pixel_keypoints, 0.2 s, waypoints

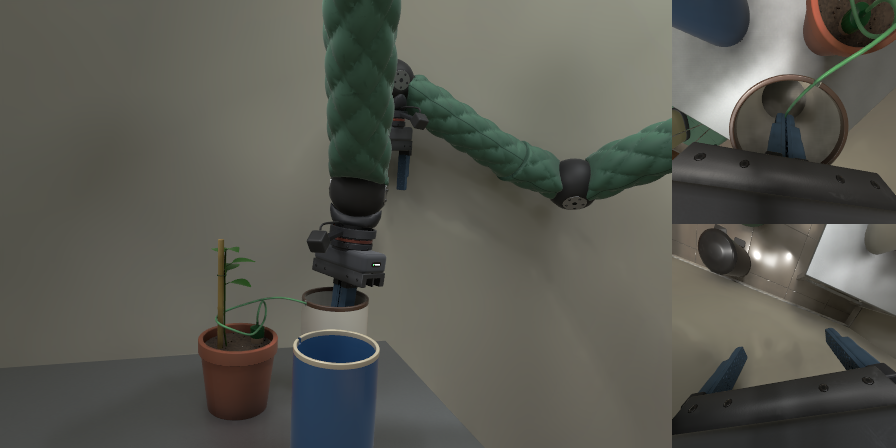R 102 -78 1095, -4 98 18, -64 11 -76, 110. L 6 153 810, -14 99 10, -66 -17 73, 1. Camera 1248, 5 -98 -18

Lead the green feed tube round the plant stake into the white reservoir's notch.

R552354500565439500530445500 L517538504500651500507656504
